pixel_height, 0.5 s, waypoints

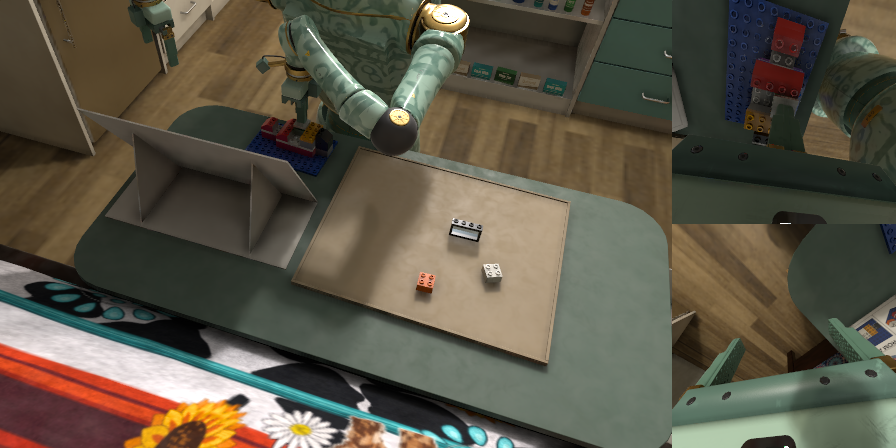R -393 774 1168, 0 100 0, 64 0 -77, 110. L -62 879 1059, 0 100 0, 36 0 93, 0. Base. Camera 957, 2 77 64, 100 -2 0

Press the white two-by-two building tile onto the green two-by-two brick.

R160048183500500500500 L301122060501500500500 B500500500
